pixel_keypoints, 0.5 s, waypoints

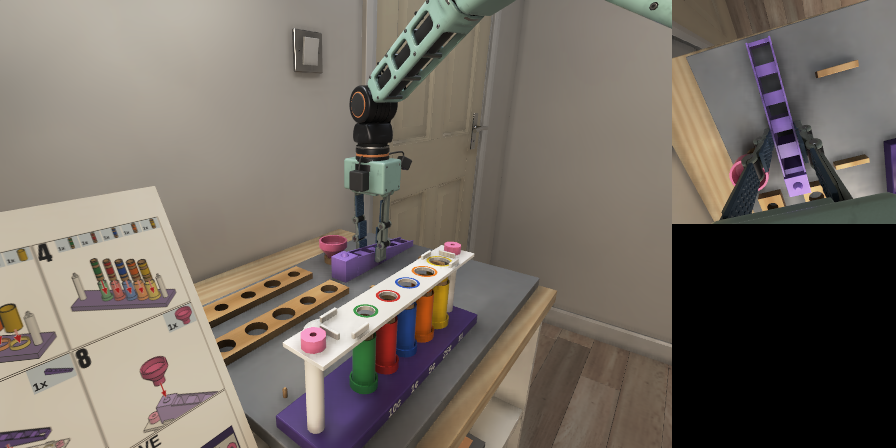R 71 49 772, 1 95 31, 75 20 -63, 35. Base. Camera 345, -1 -95 -32

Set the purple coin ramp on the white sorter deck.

R535436485524518484544527488 B500500500
